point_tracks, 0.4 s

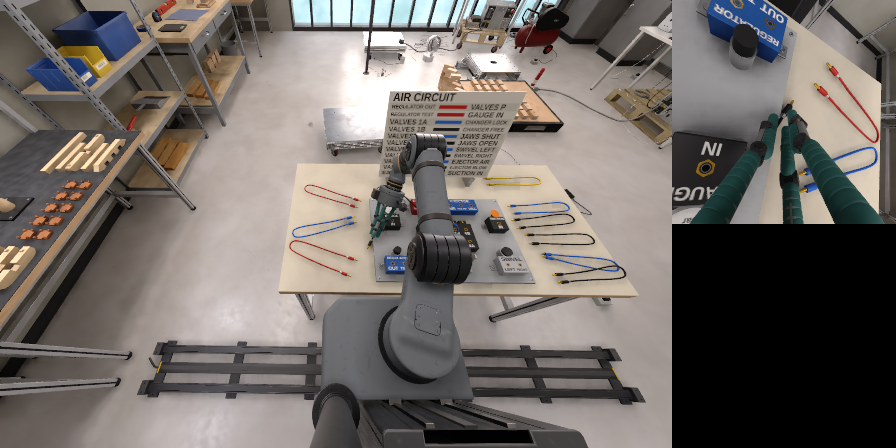R 162 40 939, -30 88 36, -38 24 -89, 18. Base. Head 0 57. Camera 841, 0 -54 -84
0: (384.4, 206.4, 0.896)
1: (374.6, 231.2, 0.956)
2: (372.6, 233.8, 0.922)
base: (0.000, 0.000, 0.000)
head: (-0.002, 0.998)

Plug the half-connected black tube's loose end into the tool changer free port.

0: (383.8, 207.8, 0.906)
1: (374.3, 232.3, 0.966)
2: (372.3, 234.8, 0.932)
